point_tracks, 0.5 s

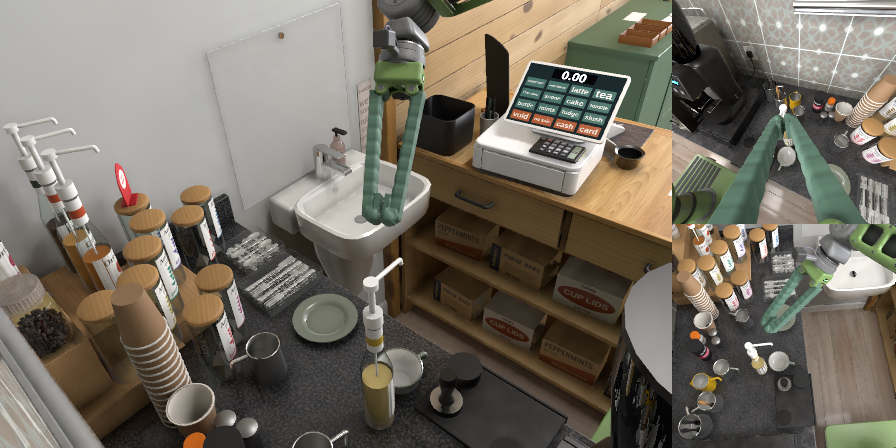R 67 -19 760, -14 98 -11, -96 -10 27, 0. Camera 844, -9 -79 -61
0: (391.8, 130.0, 0.773)
1: (388.1, 210.9, 0.757)
2: (374.6, 209.5, 0.763)

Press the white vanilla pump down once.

0: (385.5, 146.3, 0.743)
1: (381.4, 230.6, 0.728)
2: (367.4, 229.1, 0.734)
